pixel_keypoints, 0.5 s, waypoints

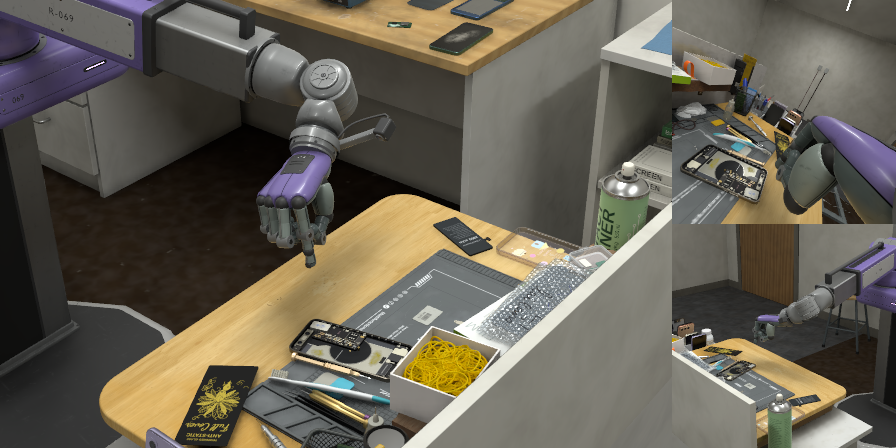R -33 43 1384, 10 99 14, -51 17 -85, 0, tips 21 45 80, 18 50 119, 6 37 87, -8 31 78, -19 32 71. Camera 872, -3 -85 -53

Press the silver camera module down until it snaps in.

done
